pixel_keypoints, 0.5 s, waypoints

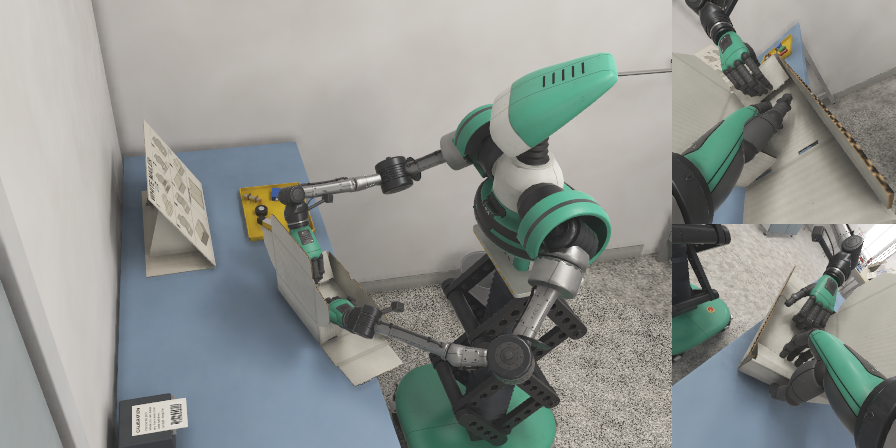R -69 131 1868, -6 77 64, 45 59 -67, 46, tips 16 19 124, 21 78 125, 4 82 125, -13 78 122, -28 79 109. L 12 270 1768, -13 63 76, 47 71 -52, 0, tips 64 -95 80, 23 -80 105, 5 -84 111, -13 -78 106, -32 -69 91. Base. Camera 2150, 3 -79 -62

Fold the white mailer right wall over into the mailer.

R474523510468564506476580512t500507499i500493500m500493500r500499500l500493500 L509620503506664501502651504t501500499i500501500m500504502r500500500l500500500 B500500499
